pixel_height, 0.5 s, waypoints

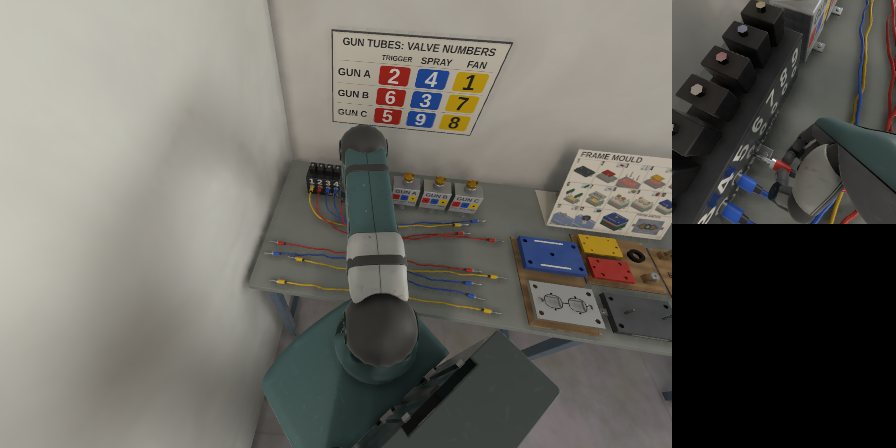R 20 908 758, -56 66 50, 72 68 -10, 1, tips 18 37 106, 18 61 107, 6 45 63. Base. Head -37 55. Camera 953, 0 82 57, 100 0 0

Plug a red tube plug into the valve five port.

R340197046500500500499t501509495i501492496m500500500 B500500500
